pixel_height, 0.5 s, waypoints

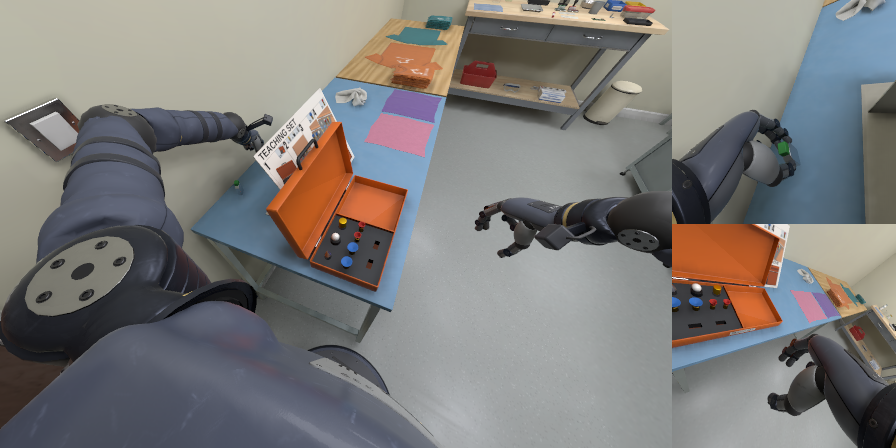R 335 406 253, -1 100 0, -22 0 97, 52, tips 15 13 124, 24 81 125, 6 80 126, -10 40 66, -22 39 59. L -283 551 723, 17 98 6, 28 1 -96, 23, tips 14 -27 124, 24 -67 126, 6 -64 125, -10 -43 56, -22 -42 52. Base. Head 32 54. Camera 637, 0 81 58, 100 0 0

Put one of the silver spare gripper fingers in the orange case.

R492237231500500500501t500500500i500500500m500500500r500500500l500500500 L257128202499501500484t503488497i499508498m500502499r500500500l500500500 B500500500 E499500
